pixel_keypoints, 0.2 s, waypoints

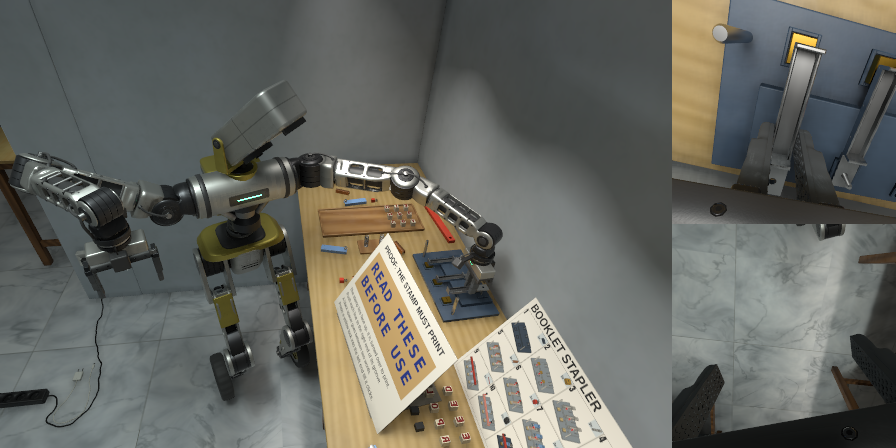R -452 130 908, -3 78 63, 88 -27 38, 110. L 418 196 1280, -4 78 62, -18 -62 76, 19. Base. Camera 1009, 4 -78 -63

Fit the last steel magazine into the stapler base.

R280525500 L642552500630589498634598503 B500500500
